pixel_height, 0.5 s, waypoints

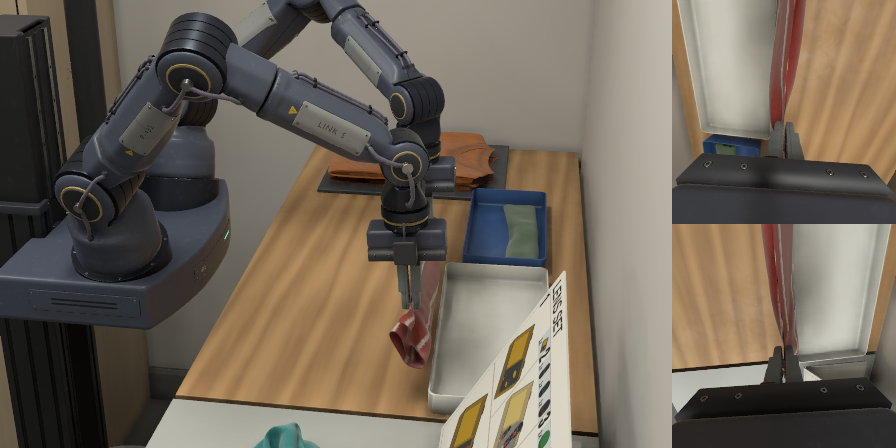R 100 753 1391, 7 100 -1, 99 -7 -15, 4. L 138 754 1642, 7 100 -2, -99 7 15, 3. Base. Camera 893, -1 41 91, 100 1 0

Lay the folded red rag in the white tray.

R511333094498501490496 L512258093498501490497 B500500500
